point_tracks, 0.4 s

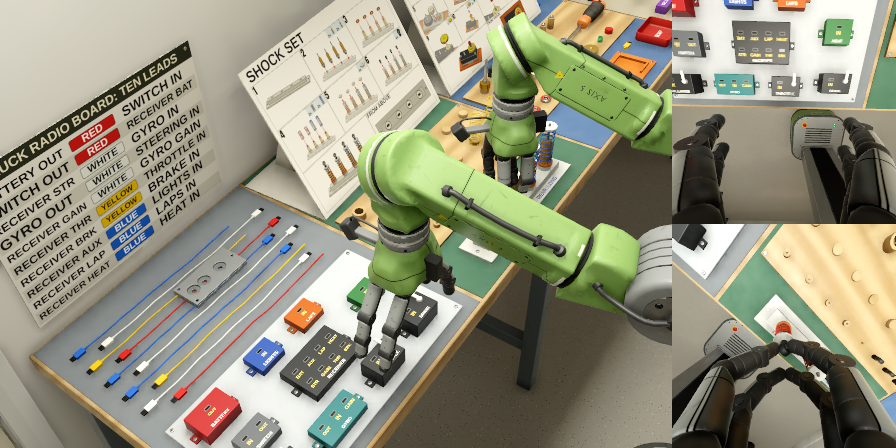R 272 -61 1194, 8 72 69, -15 -68 72, 6, tips 16 -11 147, 18 11 147, -18 8 146, -18 -5 147. L 92 121 965, 9 72 69, 61 -58 54, 126, tips 18 74 147, 18 -74 147, -18 -74 147, -18 74 147. Base. Camera 910, -8 -72 -69
0: (510.0, 124.5, 1.111)
1: (506.7, 190.2, 1.184)
2: (501.6, 179.7, 1.203)
3: (0.016, -0.011, 0.147)
4: (0.018, 0.011, 0.147)
5: (-0.018, 0.008, 0.146)
6: (-0.018, -0.005, 0.147)
10: (403.7, 252.1, 0.882)
11: (435.7, 280.8, 1.004)
12: (373.0, 354.1, 0.926)
13: (0.018, 0.074, 0.147)
14: (0.018, -0.074, 0.147)
15: (-0.018, -0.074, 0.147)
16: (-0.018, 0.074, 0.147)
base: (0.000, 0.000, 0.000)

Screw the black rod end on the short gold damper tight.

0: (509.6, 124.1, 1.110)
1: (507.7, 192.5, 1.178)
2: (500.2, 176.8, 1.207)
3: (0.017, -0.020, 0.147)
4: (0.018, 0.020, 0.146)
5: (-0.018, 0.017, 0.146)
6: (-0.018, -0.018, 0.147)
10: (403.7, 251.9, 0.882)
11: (435.7, 280.7, 1.004)
12: (373.0, 353.9, 0.926)
